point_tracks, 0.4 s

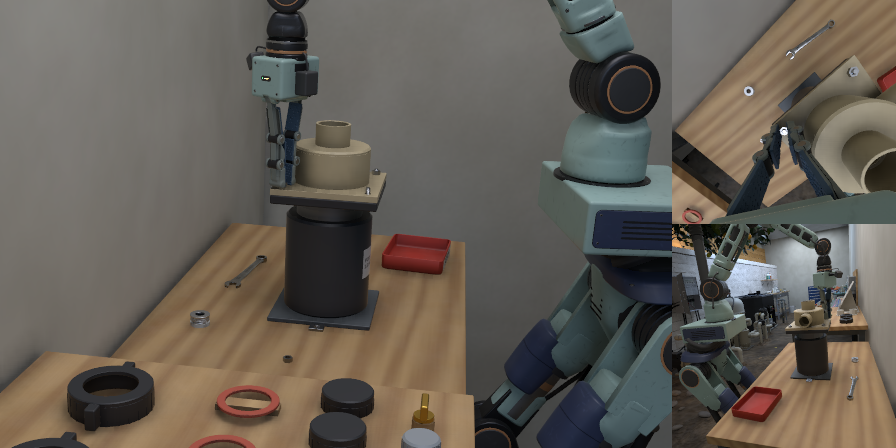R -84 -81 1396, -5 96 29, 57 -21 79, 12. Camera 571, 4 -96 -28
0: (284.1, 96.0, 1.362)
1: (275.2, 173.5, 1.383)
2: (287.9, 170.2, 1.409)

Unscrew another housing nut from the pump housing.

0: (284.7, 96.1, 1.362)
1: (283.7, 173.4, 1.387)
2: (281.2, 170.3, 1.406)
